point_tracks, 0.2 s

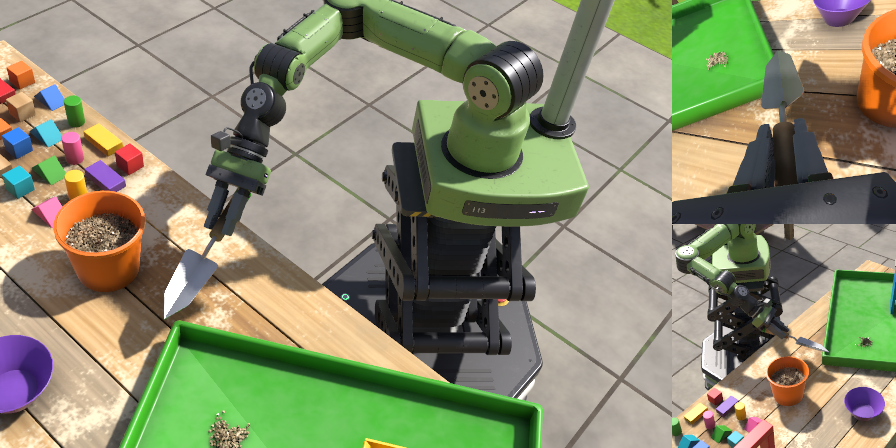R -201 2 1386, -34 94 -4, -92 -32 23, 23. Camera 1165, 9 -67 -73
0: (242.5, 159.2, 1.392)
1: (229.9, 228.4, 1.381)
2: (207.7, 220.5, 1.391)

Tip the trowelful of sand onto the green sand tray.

0: (238.0, 165.1, 1.446)
1: (217.0, 228.4, 1.429)
2: (207.1, 224.6, 1.433)
